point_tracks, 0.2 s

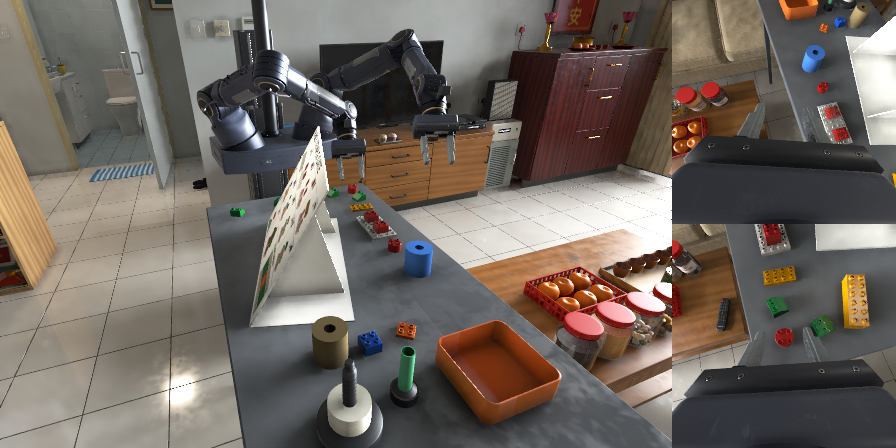R 52 -156 1217, 11 97 -20, -99 9 -12, 54. L 265 -168 963, 2 95 -31, -100 2 0, 54. Base. Camera 483, -2 -88 -47
0: (346.5, 141.0, 1.241)
1: (361.9, 174.4, 1.222)
2: (339.7, 176.0, 1.213)
10: (433.2, 117.9, 1.001)
11: (423.7, 158.3, 0.963)
12: (452.2, 157.7, 0.963)
base: (0.000, 0.000, 0.000)

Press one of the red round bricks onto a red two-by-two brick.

0: (346.9, 146.6, 1.245)
1: (362.3, 180.0, 1.225)
2: (340.1, 181.7, 1.216)
